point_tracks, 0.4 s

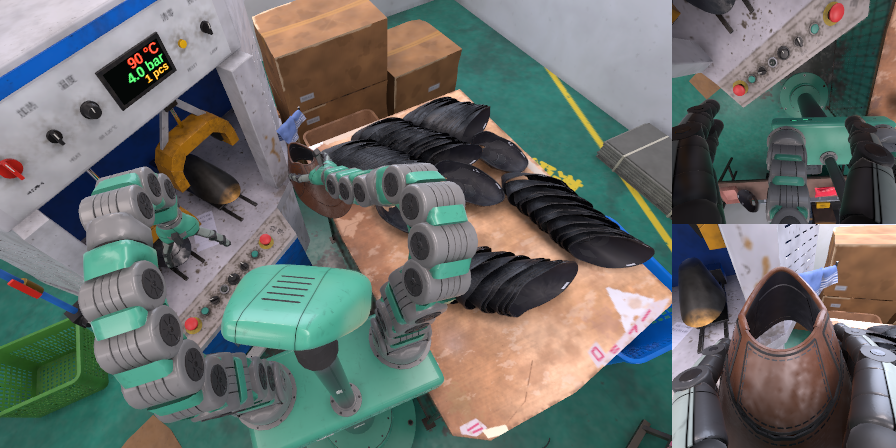R -90 -188 1228, -48 -32 82, 80 -55 26, 109, tips 0 -63 148, 12 58 150, -12 67 148. L -357 69 968, 11 54 83, 95 -30 6, 126, tips 0 75 145, 12 -74 147, -12 -74 147. Camera 2011, -11 -54 -83
0: (324.1, 173.2, 1.130)
1: (291.1, 175.8, 1.211)
2: (323.2, 155.8, 1.244)
3: (0.000, -0.063, 0.148)
4: (0.012, 0.058, 0.150)
5: (-0.012, 0.067, 0.148)
10: (175.0, 225.0, 0.868)
11: (224.2, 241.4, 0.972)
12: (168.9, 258.4, 0.963)
13: (0.000, 0.075, 0.145)
14: (0.012, -0.074, 0.147)
15: (-0.012, -0.074, 0.147)

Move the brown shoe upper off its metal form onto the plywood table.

0: (351.6, 164.9, 1.140)
1: (321.9, 163.7, 1.233)
2: (352.0, 149.3, 1.253)
3: (0.000, -0.033, 0.150)
4: (0.012, 0.040, 0.152)
5: (-0.012, 0.036, 0.152)
10: (175.0, 225.0, 0.868)
11: (224.2, 241.5, 0.972)
12: (168.9, 258.5, 0.963)
